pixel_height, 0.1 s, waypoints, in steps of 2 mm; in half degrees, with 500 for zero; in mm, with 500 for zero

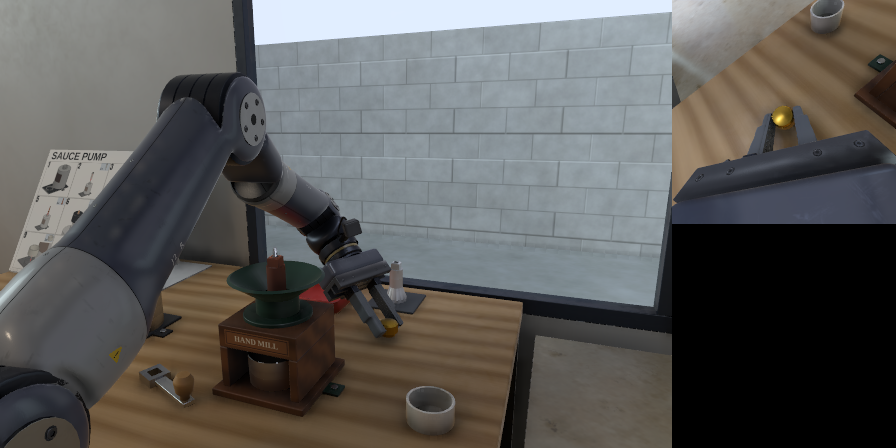R 70 333 712, 49 67 -56, -75 1 -66, 29. Camera 1157, -1 23 97, 100 2 0

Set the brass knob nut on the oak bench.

R385324411500500500487
